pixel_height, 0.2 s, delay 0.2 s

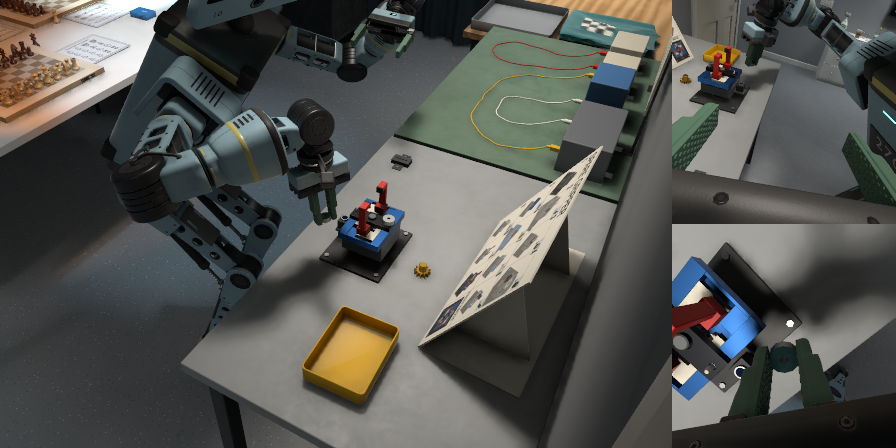R -20 754 889, 12 99 -9, -87 6 -49, 22. L 102 608 1364, -43 21 -88, -90 -4 44, 110. Base. Camera 870, 0 66 75, 100 0 0

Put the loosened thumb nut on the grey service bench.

R313233097511597492492 L375046261 B500500500
